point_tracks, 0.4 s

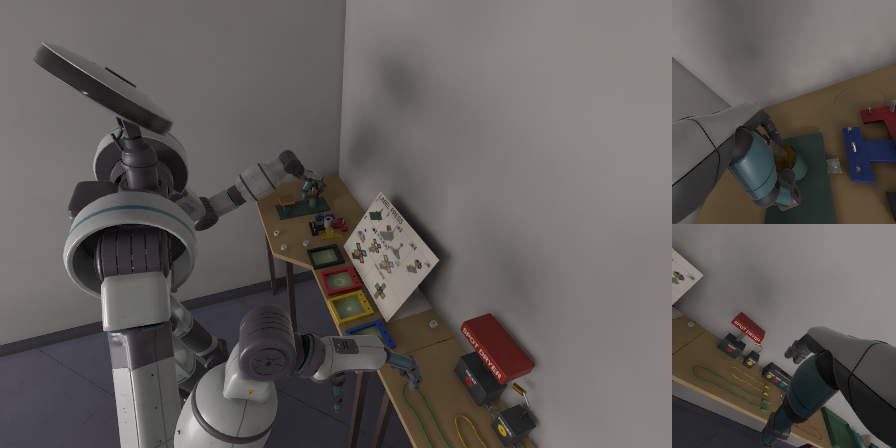R 70 307 635, 31 83 47, 93 -37 2, 119, tips 21 -14 152, 30 130 154, 6 130 155. L -113 -138 1714, -2 79 61, -73 40 -56, 28, tips 27 -24 135, 26 -90 135, 9 -56 78. Base. Camera 1019, 3 -78 -62
0: (354.2, 345.9, 0.579)
1: (337.9, 402.5, 0.634)
2: (407.4, 374.4, 0.637)
3: (0.021, -0.014, 0.152)
4: (0.030, 0.130, 0.154)
5: (0.006, 0.130, 0.155)
10: (312.0, 174.4, 1.641)
11: (308.6, 197.2, 1.701)
12: (316.0, 193.8, 1.728)
13: (0.027, -0.024, 0.135)
14: (0.026, -0.090, 0.135)
15: (0.009, -0.056, 0.078)
base: (0.000, 0.000, 0.000)

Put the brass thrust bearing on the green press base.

0: (354.4, 346.0, 0.579)
1: (338.1, 402.6, 0.634)
2: (407.6, 374.5, 0.637)
10: (312.0, 171.3, 1.630)
11: (308.6, 194.3, 1.690)
12: (315.9, 191.0, 1.717)
13: (0.027, -0.025, 0.134)
